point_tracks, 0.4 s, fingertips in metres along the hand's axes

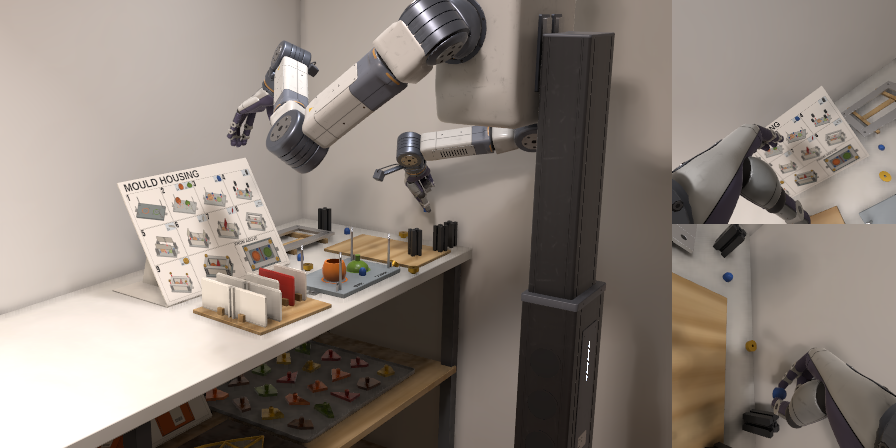R 249 -49 2438, 46 84 30, -17 -25 95, 5, tips 15 33 124, 16 61 125, 7 45 66, -10 42 59, -22 41 53. L -175 -189 2055, 0 97 25, 82 14 -56, 96, tips 15 12 123, 21 -106 124, 4 -106 125, -13 -107 122, -28 -104 102. Base. Camera 666, 0 -97 -25
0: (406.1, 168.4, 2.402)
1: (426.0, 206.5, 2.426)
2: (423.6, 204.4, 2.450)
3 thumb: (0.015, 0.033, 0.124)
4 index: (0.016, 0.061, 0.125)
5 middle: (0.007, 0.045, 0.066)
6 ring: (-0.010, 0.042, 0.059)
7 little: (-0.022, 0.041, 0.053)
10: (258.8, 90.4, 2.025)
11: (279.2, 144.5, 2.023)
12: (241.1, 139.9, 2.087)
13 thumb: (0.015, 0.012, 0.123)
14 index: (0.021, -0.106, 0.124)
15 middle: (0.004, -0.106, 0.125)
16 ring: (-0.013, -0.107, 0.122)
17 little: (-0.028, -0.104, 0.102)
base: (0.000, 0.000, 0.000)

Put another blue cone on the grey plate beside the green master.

0: (380.7, 158.6, 2.362)
1: (399.6, 195.8, 2.405)
2: (395.6, 194.4, 2.422)
3 thumb: (0.015, 0.041, 0.122)
4 index: (0.016, 0.052, 0.123)
5 middle: (0.007, 0.045, 0.063)
6 ring: (-0.010, 0.043, 0.057)
7 little: (-0.022, 0.041, 0.051)
10: (258.6, 90.5, 2.025)
11: (279.1, 144.5, 2.023)
12: (240.9, 140.0, 2.088)
